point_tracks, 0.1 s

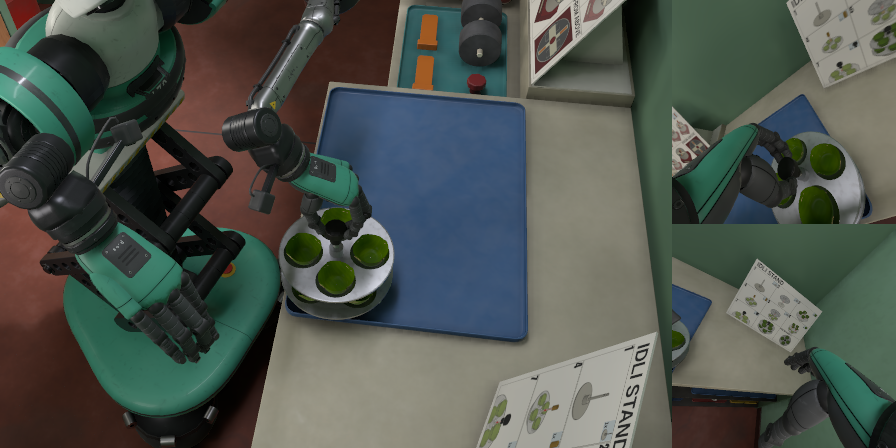R -192 100 877, 1 61 79, 85 42 -33, 96, tips 15 -12 123, 21 106 124, 4 106 125, -13 107 122, -28 104 102. L -1 6 1157, 3 60 80, -100 0 4, 25, tips 15 -27 124, 24 -67 125, 7 -68 125, -10 -43 56, -22 -42 51. Base. Camera 1073, -1 -61 -79
0: (144.6, 249.8, 0.781)
1: (127.3, 288.2, 0.896)
2: (206.7, 334.8, 0.858)
3: (0.015, -0.012, 0.123)
4: (0.021, 0.106, 0.124)
5: (0.004, 0.106, 0.125)
6: (-0.013, 0.107, 0.122)
7: (-0.028, 0.104, 0.102)
10: (331.6, 174.7, 1.061)
11: (319.0, 226.7, 1.158)
12: (349.2, 226.9, 1.156)
13: (0.015, -0.027, 0.124)
14: (0.024, -0.067, 0.125)
15: (0.007, -0.068, 0.125)
16: (-0.010, -0.043, 0.056)
17: (-0.022, -0.042, 0.051)
base: (0.000, 0.000, 0.000)

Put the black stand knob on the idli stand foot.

0: (144.7, 249.4, 0.781)
1: (127.4, 287.9, 0.896)
2: (206.8, 334.5, 0.858)
10: (331.5, 177.0, 1.065)
11: (324.0, 228.8, 1.161)
12: (344.1, 228.8, 1.160)
13: (0.016, -0.042, 0.120)
14: (0.023, -0.058, 0.123)
15: (0.006, -0.060, 0.123)
17: (-0.021, -0.042, 0.051)
